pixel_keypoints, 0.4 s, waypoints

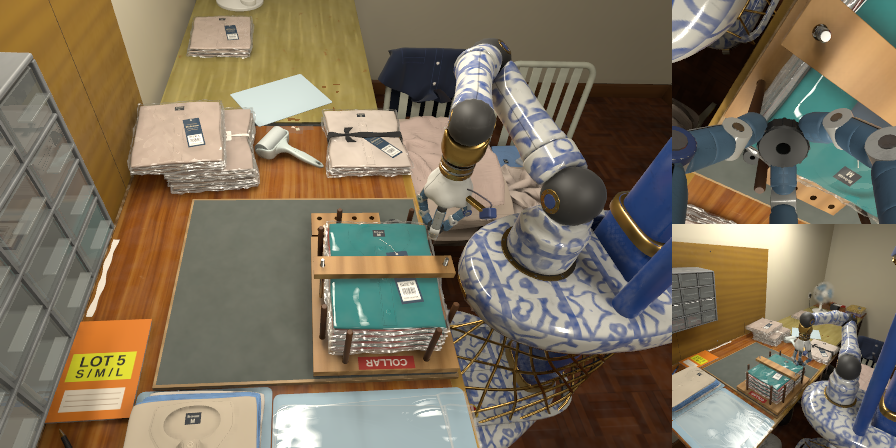R 203 4 905, -6 66 75, -99 7 -13, 25, tips 0 -21 146, 17 9 146, -18 10 146. Base. Camera 856, 5 -67 -74

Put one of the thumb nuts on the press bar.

R618466461606523471599537458t500514494i483492491m519489490 B500500500
